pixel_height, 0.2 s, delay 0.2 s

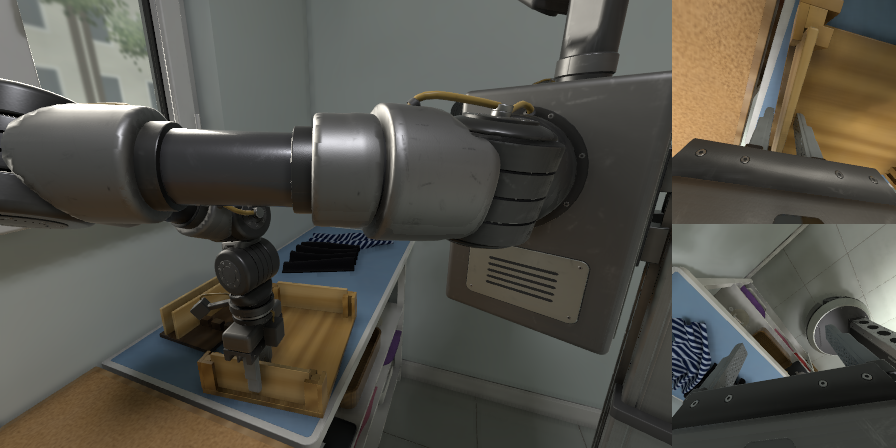R 395 245 1003, 0 100 0, 70 0 -71, 110. L -139 403 432, 0 100 0, 25 0 97, 29. Base. Camera 456, -1 29 96, 100 2 0

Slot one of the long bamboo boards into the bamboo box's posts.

R455203211 L256351096500505500500
